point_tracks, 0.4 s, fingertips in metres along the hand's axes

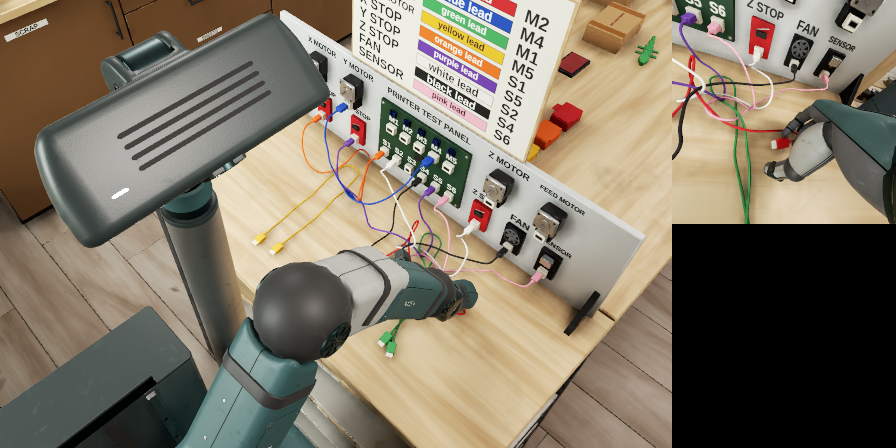R 194 157 1133, -23 42 87, 93 -18 33, 31, tips 15 17 125, 15 82 125, 6 43 74. Base. Camera 1009, -1 -62 -78
0: (465.0, 285.1, 1.028)
1: (426.3, 309.5, 1.125)
2: (449.7, 303.4, 1.142)
3 thumb: (0.015, 0.017, 0.125)
4 index: (0.015, 0.082, 0.125)
5 middle: (0.006, 0.043, 0.074)
base: (0.000, 0.000, 0.000)

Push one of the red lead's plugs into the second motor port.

0: (464.7, 285.5, 1.031)
1: (426.0, 309.8, 1.127)
2: (449.9, 303.5, 1.145)
3 thumb: (0.015, 0.016, 0.125)
4 index: (0.014, 0.080, 0.125)
5 middle: (0.006, 0.043, 0.075)
